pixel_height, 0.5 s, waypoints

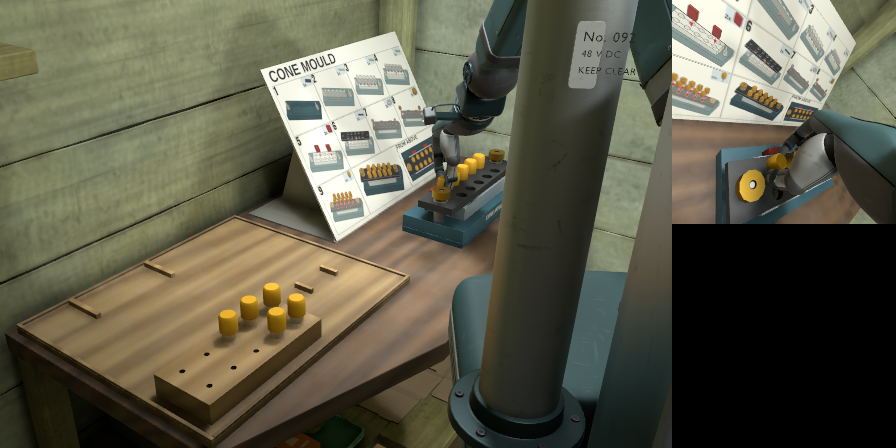R 186 429 1050, 0 100 0, -17 0 99, 14, tips 15 27 124, 15 67 125, 7 44 67. Base. Camera 515, 0 44 90, 100 -1 0

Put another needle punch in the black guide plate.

R444172097500500500503t500498500i499502500m499500506 B500500500
